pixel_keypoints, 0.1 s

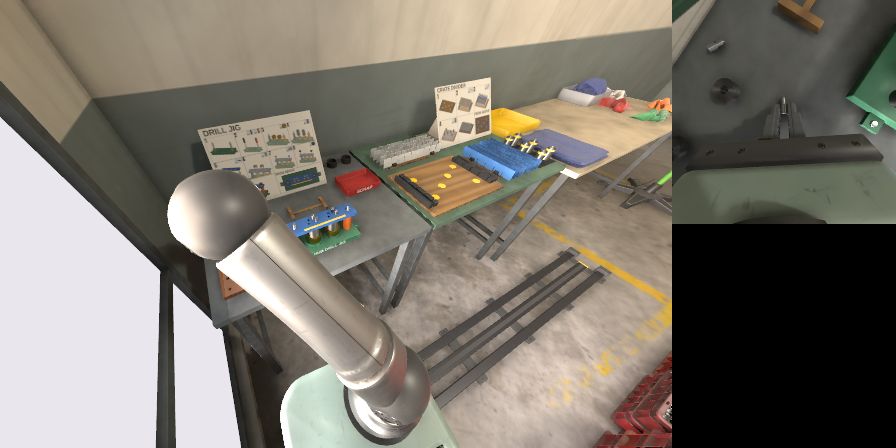R -261 35 777, 21 27 94, 91 30 -29, 10. Base. Head -22 46. Camera 599, 0 -69 -72

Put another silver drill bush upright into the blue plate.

R403498495423511493427514497 B500500500 E500500
